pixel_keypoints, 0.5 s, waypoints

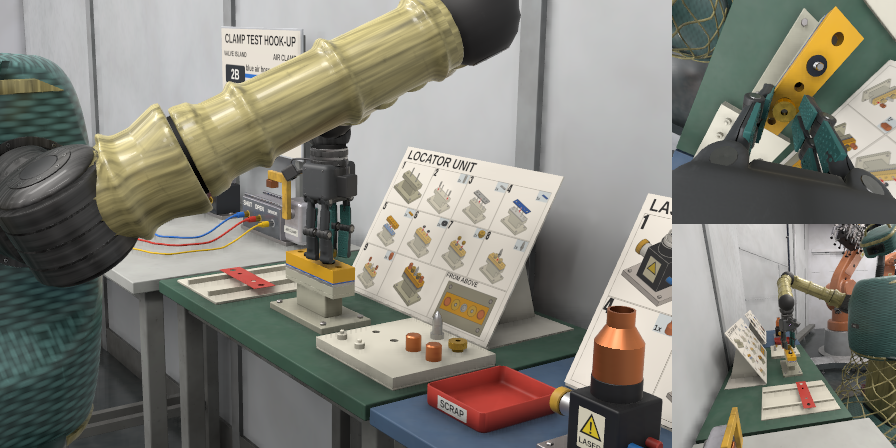R -12 41 1650, -1 98 21, 62 -16 77, 35. Camera 520, 0 -98 -21

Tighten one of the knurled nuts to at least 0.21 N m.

R492430500497539498486529502
